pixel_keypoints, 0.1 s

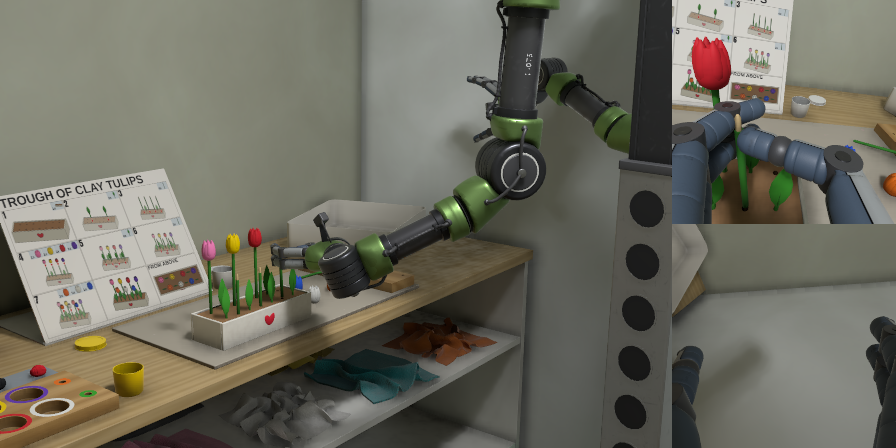R 353 -288 2216, -60 -7 80, -8 -99 -14, 126, tips 0 -75 146, 12 74 147, -12 74 147. L -97 52 1755, -72 -7 69, 69 -22 69, 0, tips 0 -21 123, 12 -23 148, -12 -25 148. Base. Camera 611, 0 -97 -23

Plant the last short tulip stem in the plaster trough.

R675324500640370500637283500t500500500i500500500m500500500 L493550501454540501447544501t500498498i500504500m500504499
